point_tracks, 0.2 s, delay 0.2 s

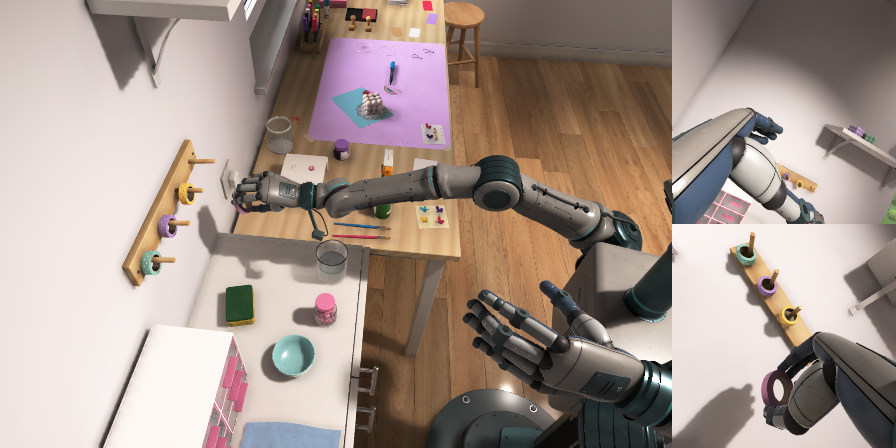R -211 -48 1094, -81 17 56, -58 -34 -74, 44, tips 14 15 122, 21 73 123, 4 74 123, -12 66 120, -28 68 108. L 204 81 528, -44 -59 67, 85 -4 53, 93, tips 15 10 122, 21 -103 119, 4 -105 123, -13 -106 119, -28 -102 98. Camera 1027, 0 -64 -77
0: (282.8, 191.9, 1.027)
1: (253.8, 207.4, 1.118)
2: (233.8, 197.3, 1.071)
3: (0.014, 0.015, 0.122)
4: (0.021, 0.073, 0.123)
5: (0.004, 0.074, 0.123)
6: (-0.012, 0.066, 0.120)
7: (-0.028, 0.068, 0.108)
10: (606.7, 383.0, 0.447)
11: (548.3, 289.3, 0.558)
12: (483.1, 301.3, 0.498)
13: (0.015, 0.010, 0.122)
14: (0.021, -0.103, 0.119)
15: (0.004, -0.105, 0.123)
16: (-0.013, -0.106, 0.119)
17: (-0.028, -0.102, 0.098)

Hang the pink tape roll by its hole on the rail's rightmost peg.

0: (283.6, 190.2, 1.016)
1: (250.3, 198.4, 1.101)
2: (236.1, 189.3, 1.064)
3: (0.014, 0.025, 0.121)
4: (0.020, 0.067, 0.123)
5: (0.004, 0.069, 0.122)
6: (-0.012, 0.067, 0.120)
10: (606.7, 382.5, 0.447)
11: (548.4, 289.0, 0.558)
12: (483.2, 300.8, 0.498)
